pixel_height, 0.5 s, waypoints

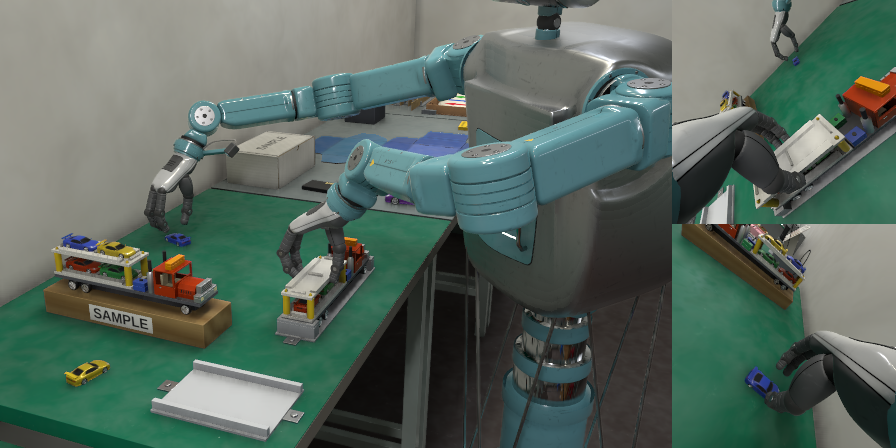R -330 545 1431, 0 100 0, -66 0 -75, 36, tips 15 21 124, 24 73 125, 7 73 125. L -31 512 1116, 1 100 1, 93 -1 -37, 48, tips 15 -15 124, 24 -78 125, 6 -78 125. Base. Camera 589, 0 36 93, 100 -1 0

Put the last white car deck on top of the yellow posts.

R176232020500500500494t500504500i500497500m500496500 L314269082500499501510t500505500i500494500m500494500 B500500500
